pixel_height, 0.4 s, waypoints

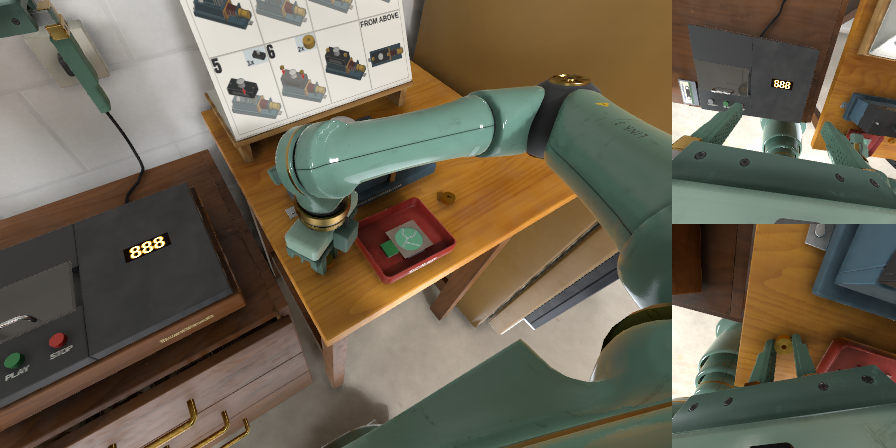R -17 438 247, 0 100 0, 51 0 86, 23. L -301 189 271, 0 100 0, 89 0 45, 110. Base. Camera 454, 0 81 58, 100 0 0

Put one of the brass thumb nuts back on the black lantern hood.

R321239053500487500477 B500500500
